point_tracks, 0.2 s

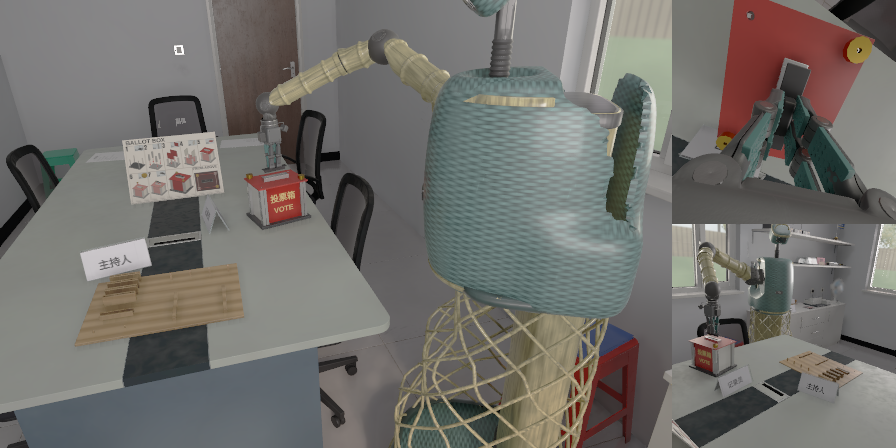R -248 -245 1873, 5 90 43, 50 35 -80, 13. Base. Camera 780, -3 -91 -41
0: (269.5, 131.9, 1.822)
1: (271.2, 160.6, 1.887)
2: (274.4, 162.6, 1.860)
base: (0.000, 0.000, 0.000)

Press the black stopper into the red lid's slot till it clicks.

0: (269.6, 134.2, 1.826)
1: (271.8, 163.1, 1.886)
2: (273.9, 164.4, 1.869)
